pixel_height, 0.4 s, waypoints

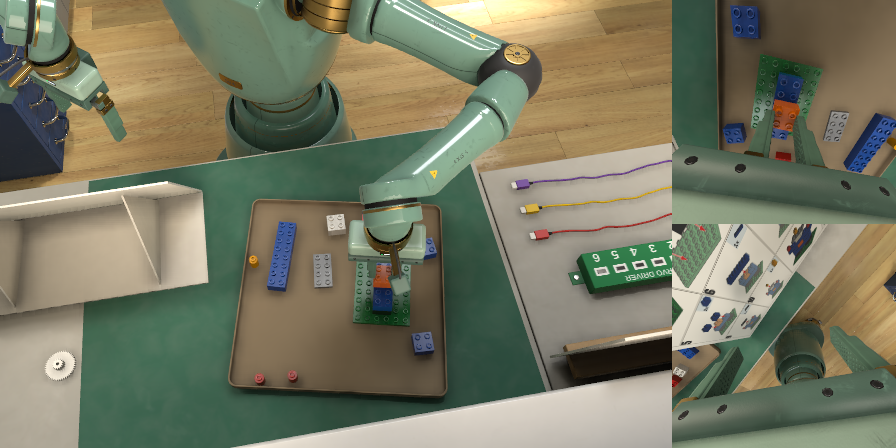R -416 760 621, 0 100 0, -86 0 52, 110. L 55 894 406, 0 100 -1, -100 0 8, 24. Base. Camera 978, -2 88 48, 100 2 0

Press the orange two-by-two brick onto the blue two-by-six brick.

R090117217500500500500 L384269085501500500476 B500500500
